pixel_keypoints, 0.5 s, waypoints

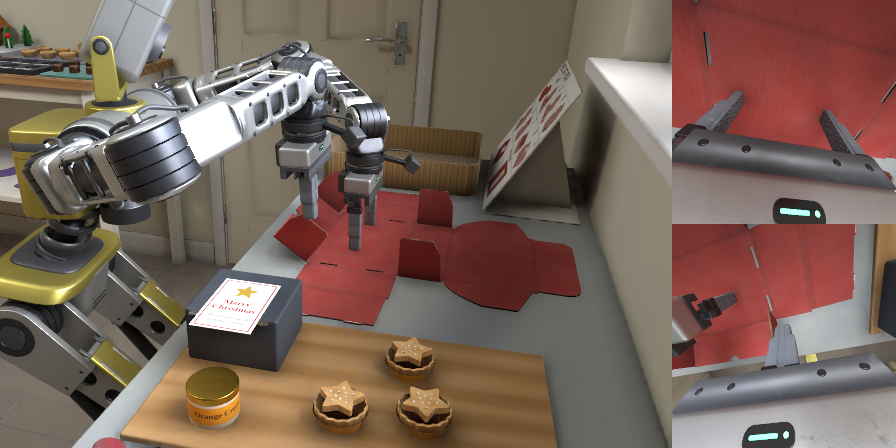R -41 -22 965, 4 90 43, -28 43 -86, 0. L 50 13 1132, -1 92 40, -27 38 -88, 107. Base. Camera 480, 2 -92 -40

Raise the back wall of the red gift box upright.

R542388475544493478541503473 L527428505516540503532498507 B500500500
